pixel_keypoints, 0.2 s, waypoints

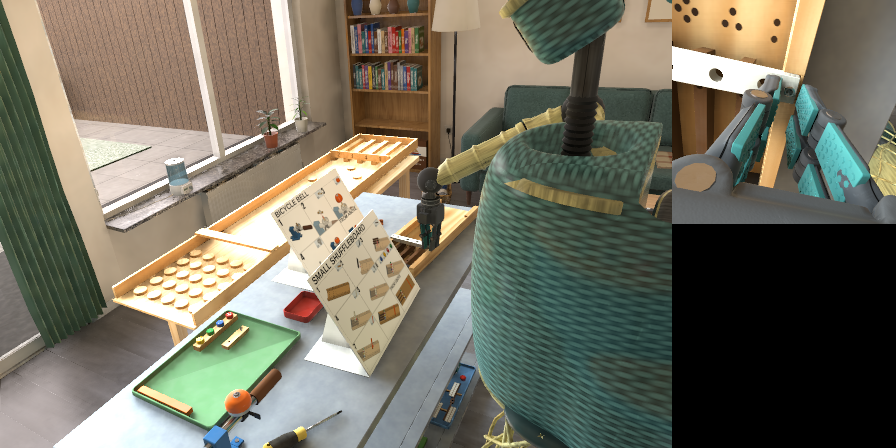R 327 65 1756, 8 90 43, 75 23 -62, 17. Base. Camera 928, -8 -89 -44

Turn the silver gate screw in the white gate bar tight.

R595480498589527495600528502
